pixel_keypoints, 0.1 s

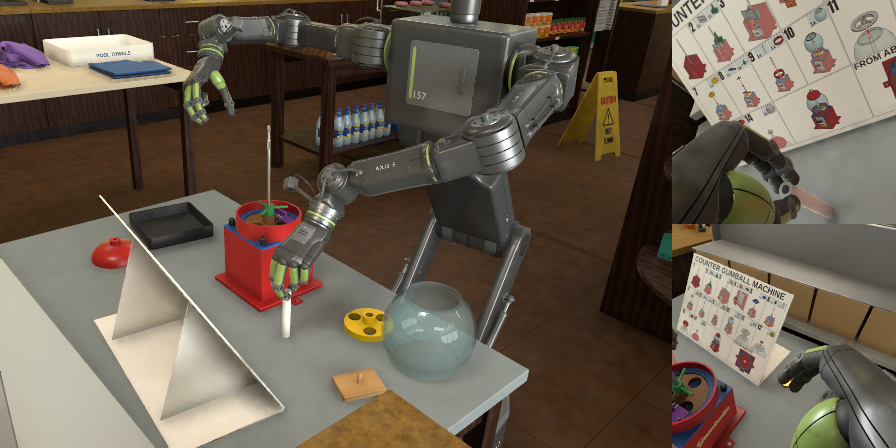R -273 -251 1399, 35 93 10, -61 31 -73, 70, tips 15 5 124, 24 89 125, 7 89 125, -10 40 66, -21 39 59. L -92 125 1167, -11 90 41, 60 -27 75, 6, tips 14 -37 124, 23 -59 125, 5 -59 125, -10 -43 56, -22 -42 51. Base. Camera 722, 5 -90 -43

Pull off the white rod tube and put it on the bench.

R361260500396330502364340498t500500500i500500500m500500500r500500500l500501500 L456513500457592502446601498t500503500i500497500m500497500r500500500l500500500 B500500500
